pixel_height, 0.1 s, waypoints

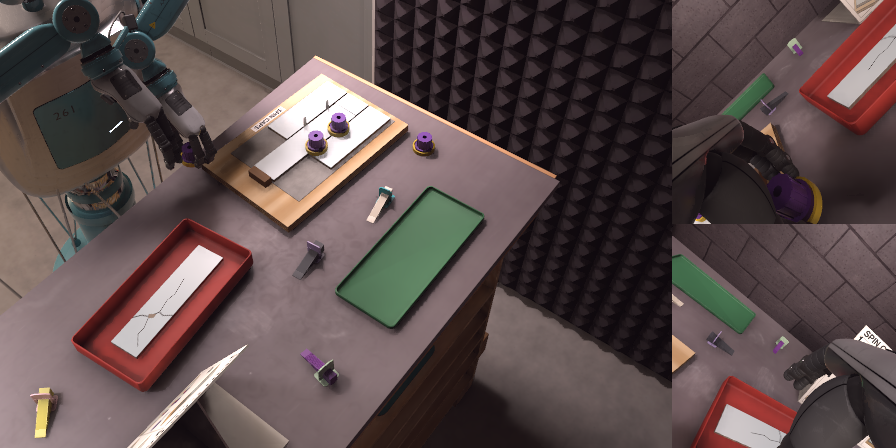R -333 880 872, 0 100 0, 69 0 -72, 96, tips 15 -12 123, 21 106 124, 4 106 125. L -310 1039 988, 1 100 -1, -79 2 61, 39, tips 15 -14 124, 24 -67 125, 6 -68 125. Base. Camera 1130, -3 79 62, 100 3 0

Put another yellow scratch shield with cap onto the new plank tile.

R153140250 L234135090500425499485t501485498i499508498m500505498 B500500500
